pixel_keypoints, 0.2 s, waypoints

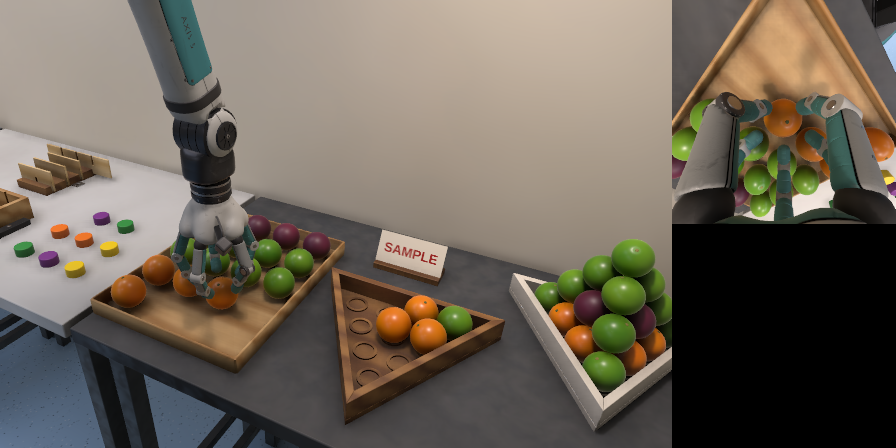R -192 88 829, -4 87 49, -83 -30 47, 56, tips 0 -36 147, 35 -11 147, 21 29 147, -21 29 147, -35 -11 146. Base. Camera 1404, 4 -87 -49

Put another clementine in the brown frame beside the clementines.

R378493508399599509369577505t500504500i496502500m498497500r503497500l503501500 B500500500
